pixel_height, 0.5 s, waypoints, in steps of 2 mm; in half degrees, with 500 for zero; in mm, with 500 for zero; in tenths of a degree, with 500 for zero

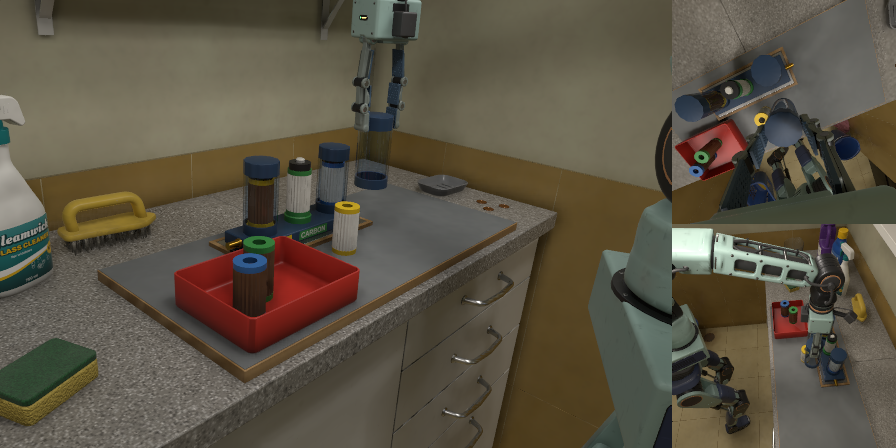R 81 158 912, 1 100 0, 77 -1 64, 57. Base. Camera 1268, 3 36 93, 100 -7 0

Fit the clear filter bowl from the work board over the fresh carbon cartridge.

R335068591500485500490
